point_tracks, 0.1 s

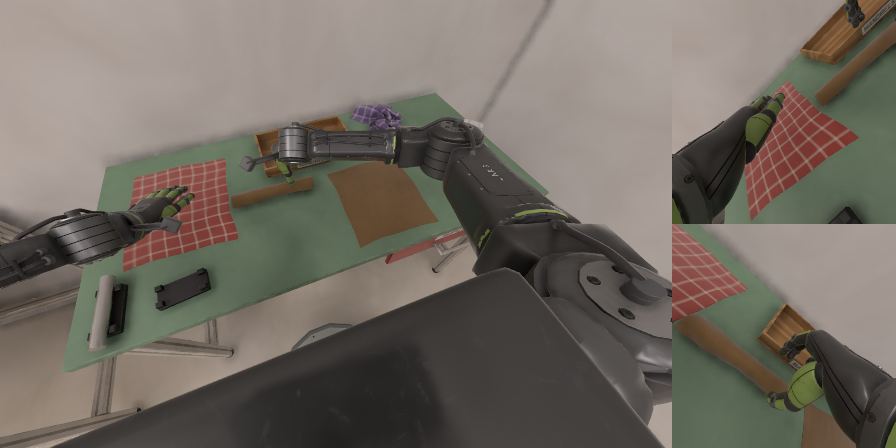R -148 -151 664, -4 44 90, -43 -82 38, 63, tips 15 9 124, 24 86 125, 6 87 125, -10 40 66, -21 39 59. L -388 7 561, -4 41 91, 18 90 -40, 30, tips 55 -104 74, 27 -143 97, 4 -153 101, -18 -145 97, -40 -123 85. Base. Head -20 58. Camera 1427, 0 -53 -85
0: (277.5, 141.0, 0.557)
1: (290.1, 182.5, 0.649)
2: (280.6, 162.1, 0.680)
3: (0.015, 0.009, 0.124)
4: (0.024, 0.086, 0.125)
5: (0.006, 0.087, 0.125)
6: (-0.010, 0.040, 0.066)
7: (-0.021, 0.039, 0.059)
10: (145.5, 201.7, 0.452)
11: (179.3, 234.7, 0.551)
12: (181.2, 216.8, 0.571)
13: (0.055, -0.104, 0.074)
14: (0.027, -0.143, 0.097)
15: (0.004, -0.153, 0.101)
16: (-0.018, -0.145, 0.097)
17: (-0.040, -0.123, 0.085)
base: (0.000, 0.000, 0.000)
head: (-0.348, 1.012)

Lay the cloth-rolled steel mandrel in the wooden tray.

0: (271.4, 142.2, 0.562)
1: (284.9, 184.0, 0.651)
2: (276.3, 163.5, 0.686)
3: (0.015, 0.007, 0.125)
7: (-0.021, 0.040, 0.059)
10: (145.6, 201.7, 0.452)
11: (179.4, 234.7, 0.551)
12: (181.3, 216.8, 0.571)
13: (0.056, -0.104, 0.075)
14: (0.027, -0.144, 0.097)
15: (0.004, -0.154, 0.101)
17: (-0.040, -0.123, 0.086)
head: (-0.347, 1.012)
